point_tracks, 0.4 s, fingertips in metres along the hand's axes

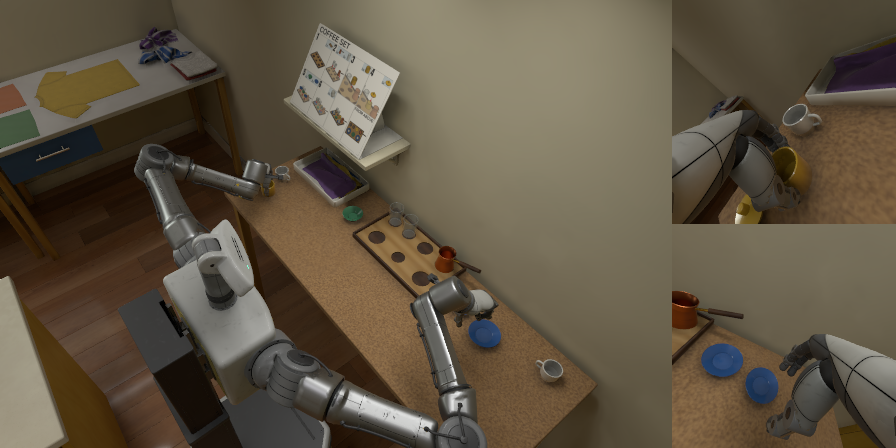R 387 264 1376, 6 66 75, 92 -32 21, 69, tips 12 8 134, 26 93 136, 7 93 135, -11 43 71. L -273 -154 1944, 1 59 80, 5 80 -59, 49, tips 12 -13 134, 26 -77 136, 7 -79 135, -11 -44 65. Base. Camera 1360, -1 -68 -74
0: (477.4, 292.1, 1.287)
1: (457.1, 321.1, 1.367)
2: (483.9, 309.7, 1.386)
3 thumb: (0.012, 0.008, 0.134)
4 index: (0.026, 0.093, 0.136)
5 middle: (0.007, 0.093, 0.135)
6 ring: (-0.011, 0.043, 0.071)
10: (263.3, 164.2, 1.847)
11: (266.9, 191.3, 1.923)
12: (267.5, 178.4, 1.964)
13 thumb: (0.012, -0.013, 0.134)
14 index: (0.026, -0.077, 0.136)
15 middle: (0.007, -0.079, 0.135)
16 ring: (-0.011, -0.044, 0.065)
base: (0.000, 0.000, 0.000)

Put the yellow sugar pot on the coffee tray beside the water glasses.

0: (477.5, 292.1, 1.286)
1: (457.1, 321.1, 1.367)
2: (483.9, 309.7, 1.386)
6 ring: (-0.011, 0.044, 0.070)
10: (262.7, 161.4, 1.838)
11: (266.4, 187.4, 1.918)
12: (266.9, 177.1, 1.950)
13 thumb: (0.013, -0.029, 0.132)
14 index: (0.025, -0.068, 0.134)
15 middle: (0.007, -0.070, 0.132)
16 ring: (-0.011, -0.045, 0.061)
